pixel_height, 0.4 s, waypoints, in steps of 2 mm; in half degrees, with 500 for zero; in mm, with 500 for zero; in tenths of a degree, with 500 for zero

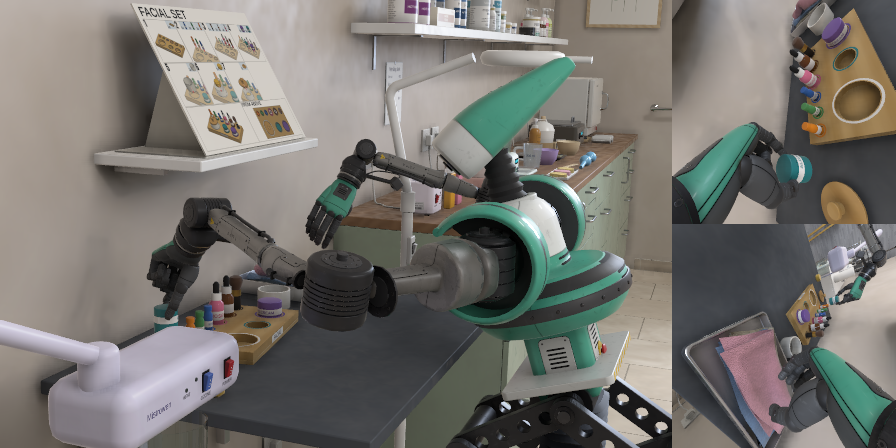R -14 436 2146, -36 89 27, -27 18 -95, 36, tips 15 21 124, 21 72 125, 4 73 125, -12 72 122, -27 75 109. L -288 457 1599, -33 94 -11, 30 0 -96, 22, tips 15 -22 124, 15 -72 125, 7 -45 63, -10 -43 56, -22 -41 51. Base. Camera 1343, 0 18 98, 100 -2 0

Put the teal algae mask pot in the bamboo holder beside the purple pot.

R325237454500500500501t500499500i500500500m500500500r500500500l500500500 L205301445500492499484t501479494i502521494m500500501r500499500l500500500 B500500500
